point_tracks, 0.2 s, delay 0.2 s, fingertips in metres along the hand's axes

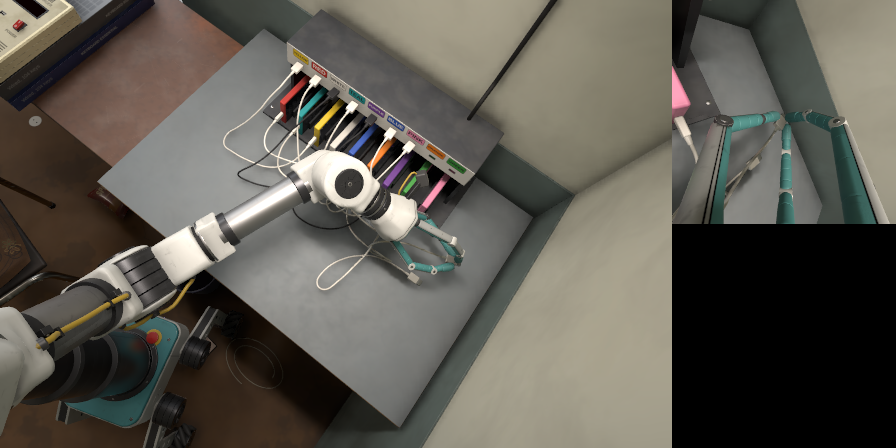R 224 66 793, 75 48 47, -6 74 -67, 11, tips 0 -14 199, 8 4 198, -9 10 199. Base. Camera 841, 8 -31 -95
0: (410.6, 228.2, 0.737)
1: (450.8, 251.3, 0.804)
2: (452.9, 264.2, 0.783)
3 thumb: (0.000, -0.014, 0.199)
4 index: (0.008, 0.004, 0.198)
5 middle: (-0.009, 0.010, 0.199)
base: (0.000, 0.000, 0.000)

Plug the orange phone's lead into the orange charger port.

0: (422.2, 236.0, 0.772)
1: (457.0, 269.5, 0.828)
2: (456.5, 277.4, 0.814)
3 thumb: (0.000, -0.009, 0.198)
4 index: (0.007, 0.004, 0.198)
5 middle: (-0.005, 0.004, 0.198)
